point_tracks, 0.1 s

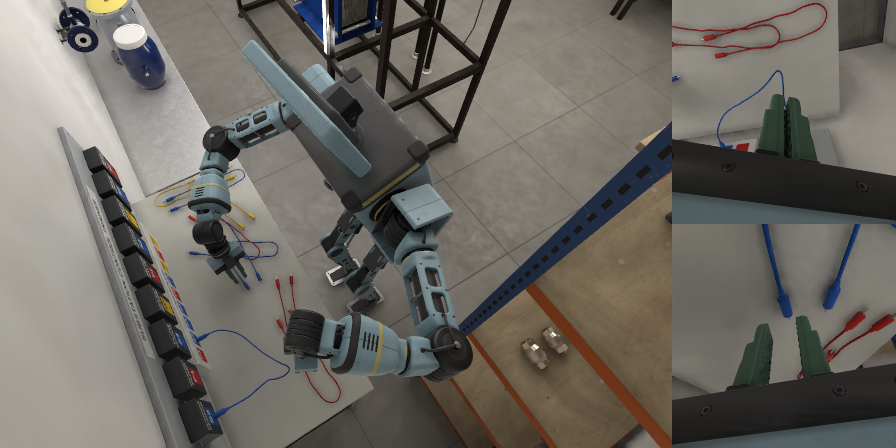R -328 180 1371, 33 74 59, 76 -58 31, 24. L -74 306 958, -7 47 88, 10 88 -47, 3. Base. Camera 2128, -1 -47 -88
0: (221.1, 251.4, 1.300)
1: (233.1, 280.1, 1.364)
2: (243.9, 272.0, 1.377)
10: (303.7, 340.8, 0.852)
11: (304.1, 356.6, 0.952)
12: (303.5, 346.8, 0.963)
base: (0.000, 0.000, 0.000)

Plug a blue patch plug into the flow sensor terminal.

0: (220.9, 251.5, 1.300)
1: (232.8, 280.2, 1.363)
2: (243.6, 272.2, 1.377)
10: (303.7, 340.8, 0.852)
11: (304.1, 357.4, 0.951)
12: (303.4, 346.0, 0.963)
